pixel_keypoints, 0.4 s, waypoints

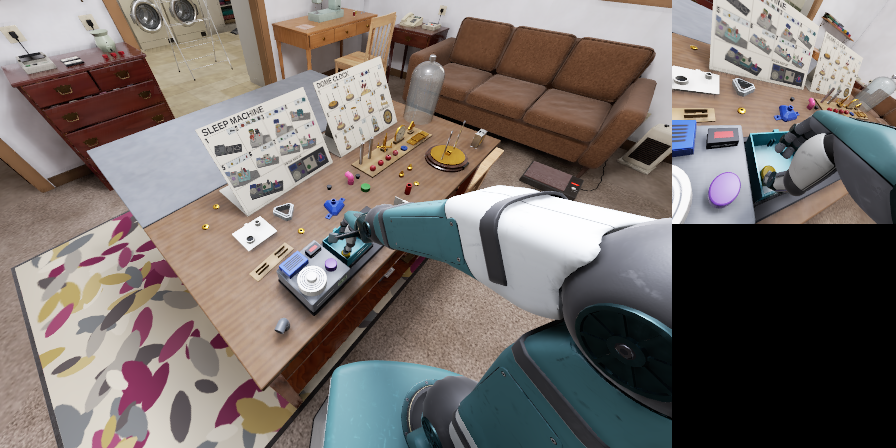R 26 50 691, -21 65 73, -5 -75 66, 31, tips 16 21 125, 23 67 125, 6 69 125. Base. Head 7 50. Camera 653, 0 -65 -76

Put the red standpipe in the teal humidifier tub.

R521477492509533496508514489t500503500i501503500m500502501 B500500500 E501500
